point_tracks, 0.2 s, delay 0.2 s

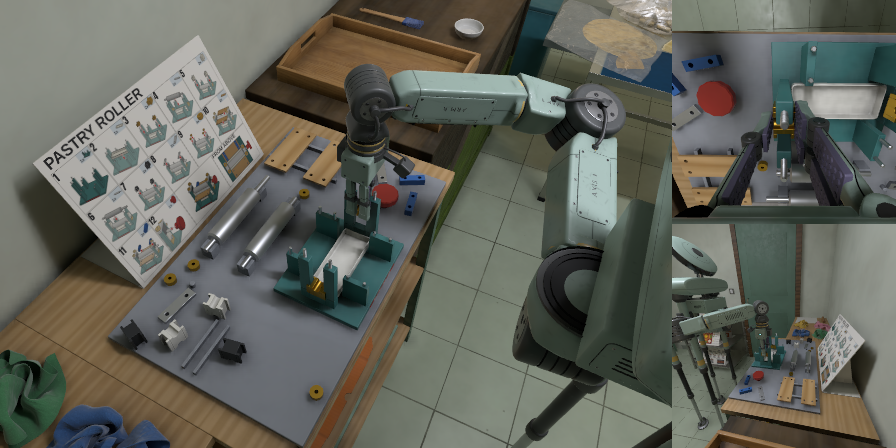R 49 -39 966, 0 63 78, -46 69 -56, 23. Camera 845, 0 -63 -77
0: (364.4, 155.0, 0.873)
1: (366.4, 194.4, 0.978)
2: (356.3, 209.7, 0.954)

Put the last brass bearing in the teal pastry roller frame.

0: (363.4, 171.1, 0.902)
1: (364.5, 209.0, 1.005)
2: (356.5, 221.4, 0.985)
